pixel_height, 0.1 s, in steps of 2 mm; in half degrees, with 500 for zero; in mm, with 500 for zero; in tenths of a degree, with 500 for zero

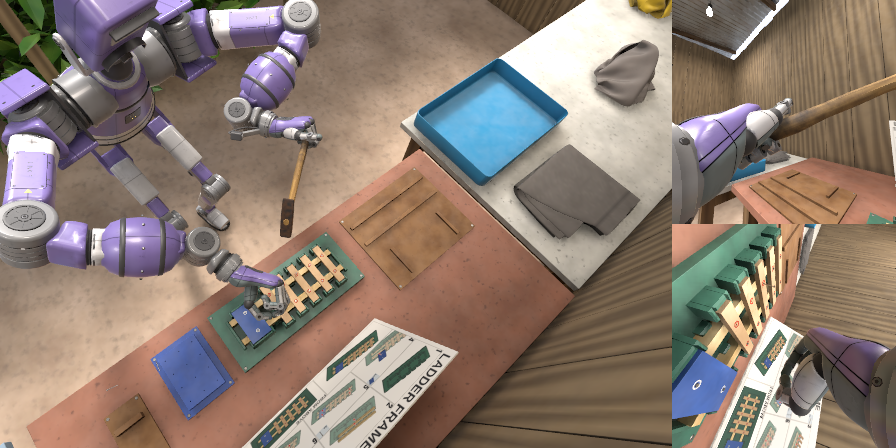R -70 857 165, 28 41 -87, 95 0 31, 0, tips 17 39 106, 19 51 107, 7 43 69, -10 41 61. L 19 779 542, 65 49 -58, -70 67 -23, 0, tips 63 -97 79, 22 -37 61, 5 -41 52, -12 -41 48. Base. Camera 1770, 7 90 42, 100 -8 0

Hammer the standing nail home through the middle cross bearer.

R273320456t500502499i500498499m500500500r500500501 L318167459525500499500t500502501i500498497m500496500r500499499 B500500500
